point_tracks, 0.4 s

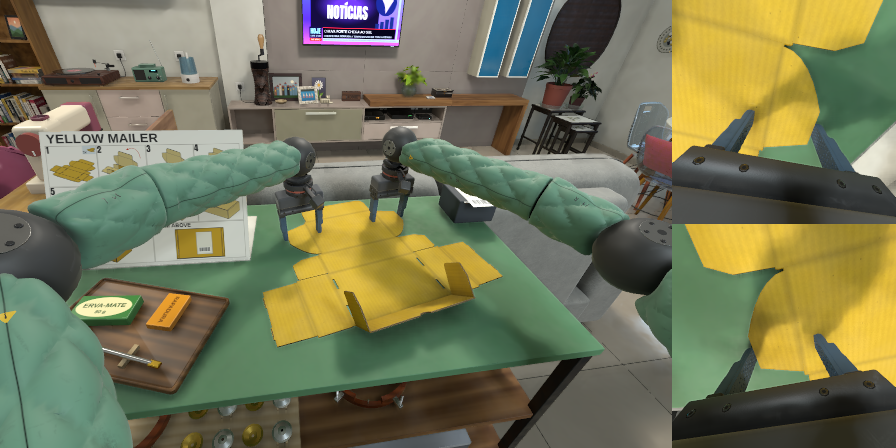R 146 -27 901, -6 83 56, -93 16 -34, 80. L -89 19 820, 1 81 58, -93 22 -30, 80. Camera 498, 3 -82 -57
0: (392.5, 175.7, 0.834)
1: (400.6, 211.1, 0.917)
2: (370.2, 216.2, 0.884)
10: (297.9, 190.4, 0.751)
11: (282.8, 234.7, 0.805)
12: (319.3, 226.1, 0.835)

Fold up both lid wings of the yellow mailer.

0: (391.1, 167.1, 0.817)
1: (398.4, 204.5, 0.900)
2: (368.3, 208.7, 0.866)
10: (300.2, 180.2, 0.738)
11: (285.6, 225.8, 0.794)
12: (322.0, 217.1, 0.822)
